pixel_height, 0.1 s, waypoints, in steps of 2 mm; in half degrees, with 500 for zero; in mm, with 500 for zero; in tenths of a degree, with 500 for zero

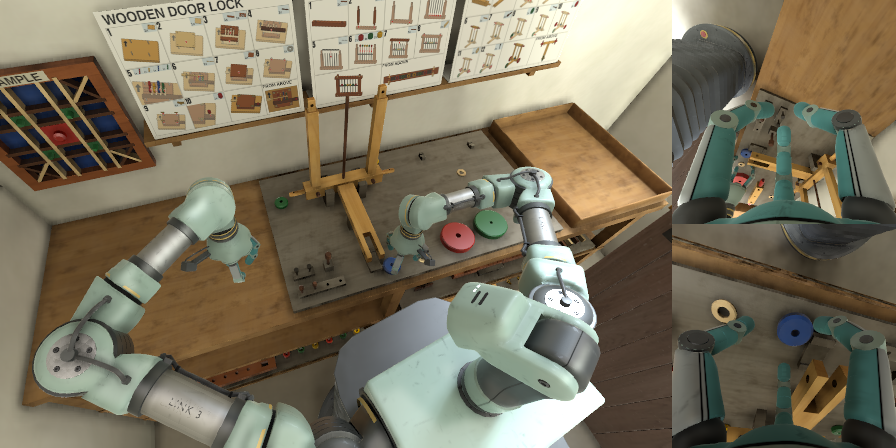R 210 900 489, 0 100 0, -100 0 -5, 75, tips 0 -46 147, 39 23 147, -40 23 147. L -211 706 360, 0 100 0, -96 0 29, 27, tips 0 22 146, 19 -11 146, -19 -11 146. Base. Camera 1780, 1 83 56, 100 -2 0

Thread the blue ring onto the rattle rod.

R398263421500500500499t500500500i500500500m500500500 L239265537500500500501t500500500i500500500m501500500 B500500500
